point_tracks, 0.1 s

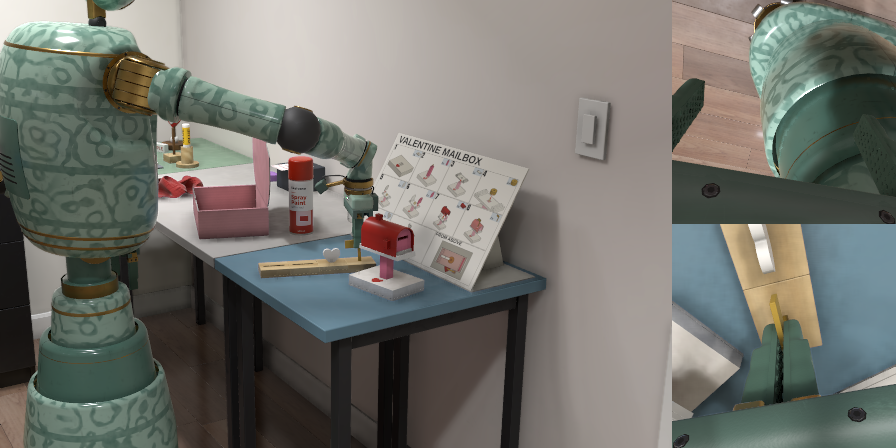R 50 42 2131, 0 96 29, -18 -29 94, 2. L -533 135 2313, -1 96 28, 55 24 -80, 110. Base. Camera 1484, 0 -96 -28
0: (357.1, 191.2, 2.096)
1: (357.6, 242.6, 2.120)
2: (355.7, 239.6, 2.141)
10: (120.7, 231.1, 2.279)
11: (133.2, 284.2, 2.261)
12: (114.1, 269.6, 2.365)
base: (0.000, 0.000, 0.000)

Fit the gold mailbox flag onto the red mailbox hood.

0: (357.3, 183.3, 2.090)
1: (357.7, 234.7, 2.116)
2: (356.0, 232.1, 2.135)
10: (120.5, 231.1, 2.279)
11: (133.1, 284.1, 2.261)
12: (113.9, 269.6, 2.364)
